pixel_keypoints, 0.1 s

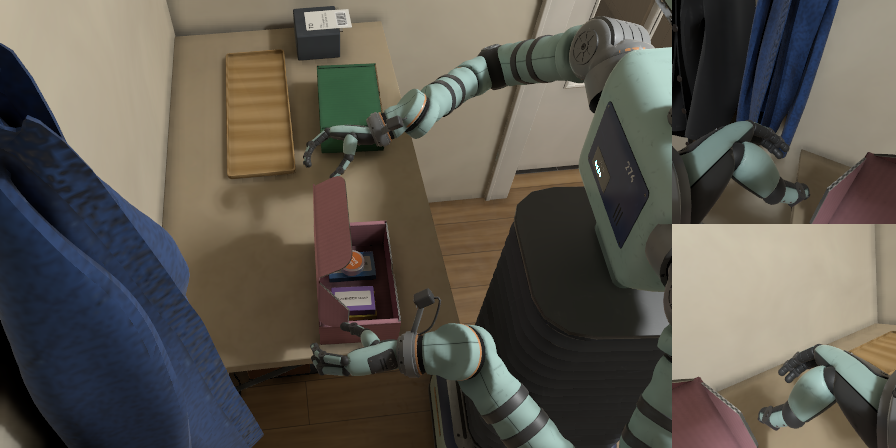R -27 -105 1149, -52 85 -5, -82 -49 29, 46, tips 13 10 105, 18 69 105, 3 69 105. L -6 176 942, -61 -23 76, 74 -50 45, 46, tips 13 -10 105, 18 -69 105, 4 -68 105. Base. Camera 1881, -1 -59 -80

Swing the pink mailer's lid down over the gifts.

R518347492497439493470416490t500499500i500500500m500500500 L544699514510634513476673511t500500500i500500500m499500500 B500500500
